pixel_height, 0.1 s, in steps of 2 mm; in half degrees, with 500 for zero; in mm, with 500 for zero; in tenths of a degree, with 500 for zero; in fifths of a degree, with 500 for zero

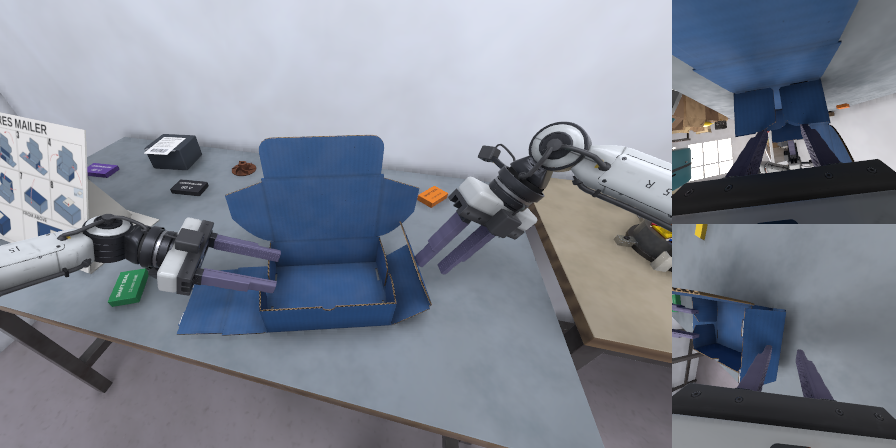R 184 408 347, -47 88 -3, 88 47 5, 45. L -120 408 329, 93 36 4, -4 -1 100, 60. Base. Head 0 42. Camera 1291, 0 67 74, 100 0 0

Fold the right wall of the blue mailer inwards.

R413257448500500500501 L270274434498499503501 B500500500
